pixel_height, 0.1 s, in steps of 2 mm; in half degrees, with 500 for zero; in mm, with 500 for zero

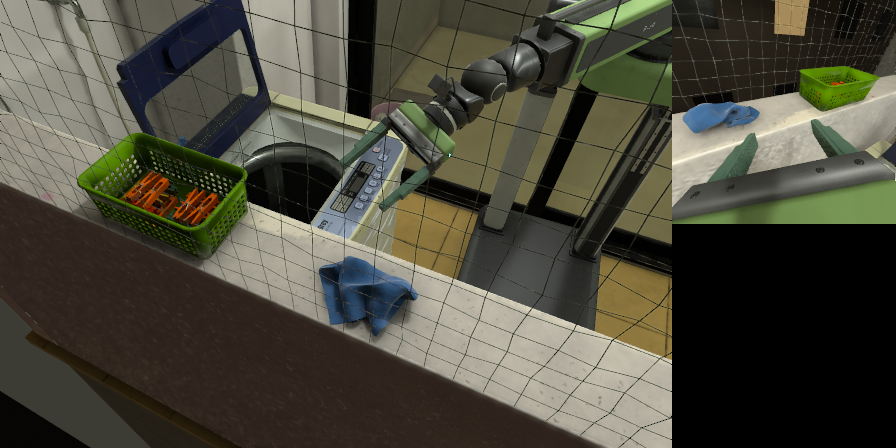R 45 551 567, -76 40 -51, -63 -28 72, 88. Camera 1755, -1 76 65, 100 1 0

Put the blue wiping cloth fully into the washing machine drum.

R381207608483496494500
